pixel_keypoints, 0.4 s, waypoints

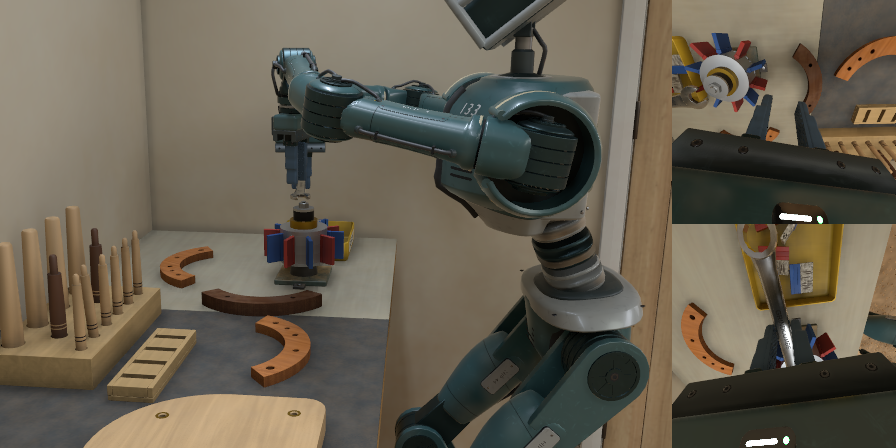R -79 -92 1769, 0 97 25, 100 0 0, 19. L -75 -92 1494, -1 97 25, -35 23 -91, 30. Base. Camera 1271, 1 -97 -25

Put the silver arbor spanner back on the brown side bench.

R442345497438425495446424500 L460333499 B500500500
